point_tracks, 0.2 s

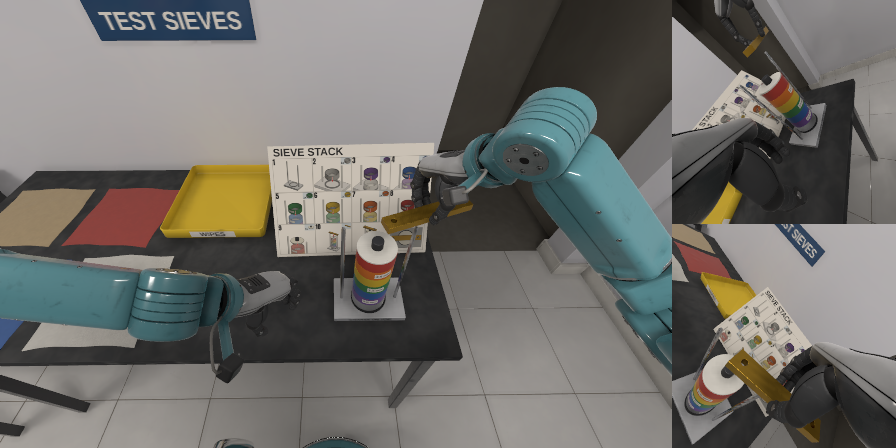R 159 -23 490, 3 67 74, -33 -69 64, 23, tips 15 29 124, 22 67 125, 5 67 126. L -104 162 507, 0 67 74, -63 58 -52, 48, tips 15 -15 125, 21 -79 125, 4 -78 125. Base. Head 0 48. Camera 1447, 0 -67 -74
0: (446.0, 148.7, 0.402)
1: (434.8, 217.9, 0.477)
2: (421.3, 201.4, 0.504)
3: (0.015, 0.029, 0.124)
4: (0.022, 0.067, 0.125)
5: (0.005, 0.067, 0.126)
10: (263.5, 279.3, 0.417)
11: (261.3, 329.6, 0.489)
12: (289.7, 300.7, 0.524)
13: (0.015, -0.015, 0.125)
14: (0.021, -0.079, 0.125)
15: (0.004, -0.078, 0.125)
base: (0.000, 0.000, 0.000)
head: (0.001, 0.839)

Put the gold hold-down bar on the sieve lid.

0: (433.1, 147.9, 0.399)
1: (420.7, 214.8, 0.479)
2: (413.8, 203.7, 0.497)
3: (0.017, 0.049, 0.118)
4: (0.020, 0.055, 0.121)
5: (0.005, 0.058, 0.122)
10: (263.3, 279.4, 0.417)
11: (261.0, 329.8, 0.488)
12: (289.7, 300.7, 0.524)
